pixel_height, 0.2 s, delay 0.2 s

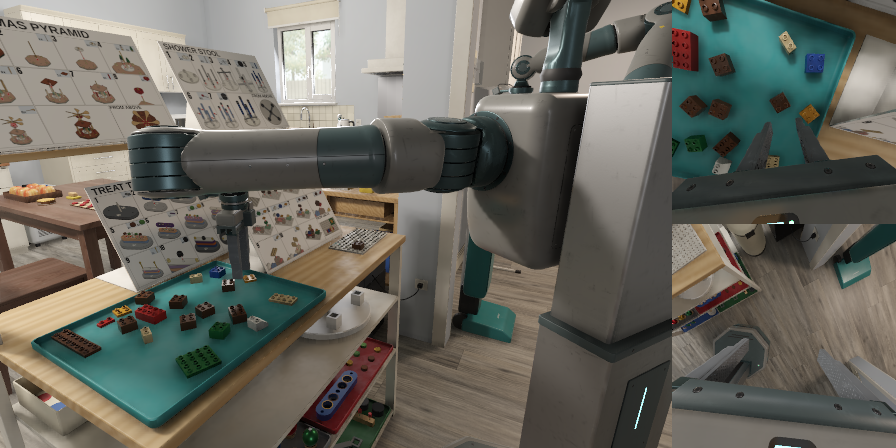R 581 153 1256, 0 100 0, 91 0 42, 128. L -247 396 889, 0 100 1, 13 -1 99, 44. Base. Camera 458, 0 30 95, 100 1 0

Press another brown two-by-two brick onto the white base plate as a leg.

R512152305 L193279063499489501500 B500500500
